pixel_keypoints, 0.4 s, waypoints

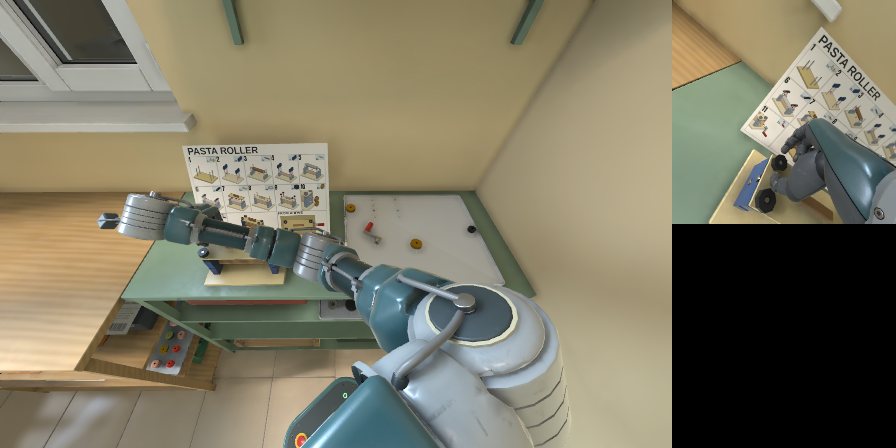R -353 30 615, 0 63 78, -5 -78 63, 21, tips 14 22 124, 15 72 126, 7 44 72, -10 41 62, -22 40 56. Base. Head -39 50. Camera 619, 0 -64 -77

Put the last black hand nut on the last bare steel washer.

R368454469385518454387498468t500500500i500499500m500499502r500500503l500500502 B500500500
